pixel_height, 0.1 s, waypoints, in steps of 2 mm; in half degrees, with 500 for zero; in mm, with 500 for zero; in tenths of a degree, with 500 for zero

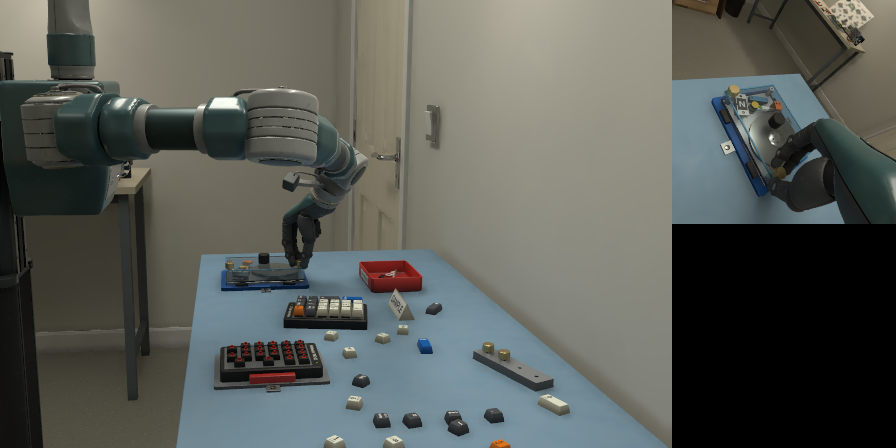R -65 343 1355, 0 100 0, -64 0 77, 10, tips 17 33 125, 25 58 126, 6 59 126, -10 43 56, -22 42 51. Base. Camera 1246, 0 20 98, 100 -1 0

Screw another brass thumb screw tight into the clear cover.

R300258452499450500509t499494499i500507499m500507499r500499502l501498501 B500499500
